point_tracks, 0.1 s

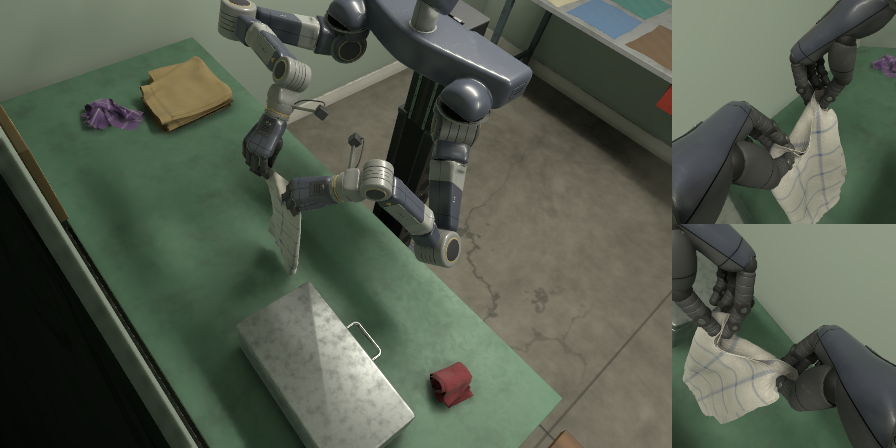R -167 -130 1185, -11 61 79, -51 64 -57, 0, tips 14 49 121, 20 58 126, 4 53 123, -13 50 122, -28 53 109. L -92 -66 1158, -34 20 92, 94 3 34, 0, tips 16 -46 121, 20 -58 126, 4 -55 125, -13 -50 122, -28 -53 109. Base. Camera 2041, 10 -59 -80
0: (266.7, 132.7, 1.091)
1: (269.2, 167.4, 1.191)
2: (264.4, 172.2, 1.179)
3: (0.014, 0.049, 0.121)
4: (0.020, 0.058, 0.126)
5: (0.004, 0.053, 0.123)
6: (-0.013, 0.050, 0.122)
7: (-0.028, 0.053, 0.109)
10: (311.1, 181.3, 1.047)
11: (300.5, 195.6, 1.161)
12: (292.4, 195.2, 1.154)
13: (0.016, -0.046, 0.121)
14: (0.020, -0.058, 0.126)
15: (0.004, -0.055, 0.125)
16: (-0.013, -0.050, 0.122)
17: (-0.028, -0.053, 0.109)
base: (0.000, 0.000, 0.000)

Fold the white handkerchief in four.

0: (262.8, 132.7, 1.090)
1: (264.8, 168.7, 1.187)
2: (260.6, 173.6, 1.175)
3: (0.019, 0.067, 0.111)
4: (0.020, 0.039, 0.118)
5: (0.004, 0.049, 0.121)
7: (-0.028, 0.054, 0.109)
10: (305.6, 178.4, 1.042)
11: (295.6, 197.5, 1.153)
12: (287.2, 196.7, 1.146)
13: (0.018, -0.064, 0.112)
14: (0.020, -0.041, 0.119)
15: (0.005, -0.048, 0.122)
17: (-0.027, -0.053, 0.109)
